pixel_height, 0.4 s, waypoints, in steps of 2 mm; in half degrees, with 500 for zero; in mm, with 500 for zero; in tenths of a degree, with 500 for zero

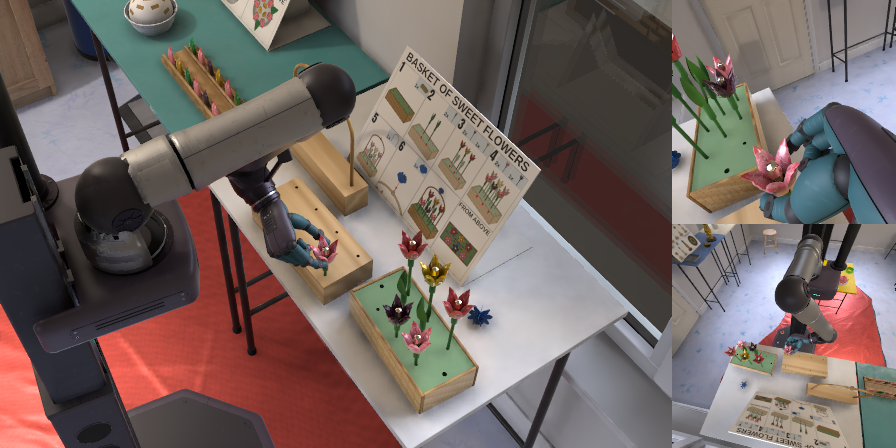R -28 1349 1008, 76 64 -7, -9 0 -100, 25, tips 15 17 125, 15 71 125, 7 44 71, -10 40 63, -22 39 57. Base. Camera 2284, 0 78 62, 100 0 0

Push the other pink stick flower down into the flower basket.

R324228507500500500486t501505500i500496499m500500500r500500500l500500500 B500500500
